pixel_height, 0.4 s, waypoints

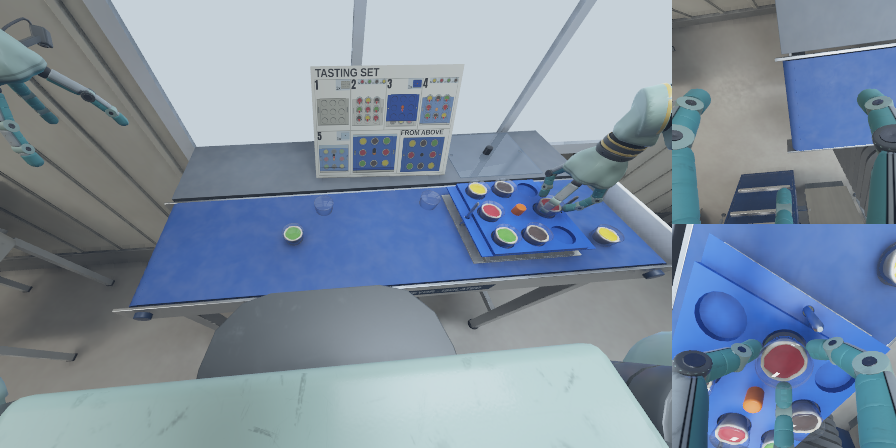R 546 427 372, 0 100 0, 9 0 -100, 48, tips 0 -32 146, 28 16 146, -28 16 146. L -495 237 384, 0 100 0, 89 0 47, 142, tips 0 82 147, 71 -41 147, -71 -41 147. Base. Camera 508, 0 81 58, 100 0 0

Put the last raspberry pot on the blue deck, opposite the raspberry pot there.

R550204072500500500485t500512496i486492495m514492495 L068129272 B500500500
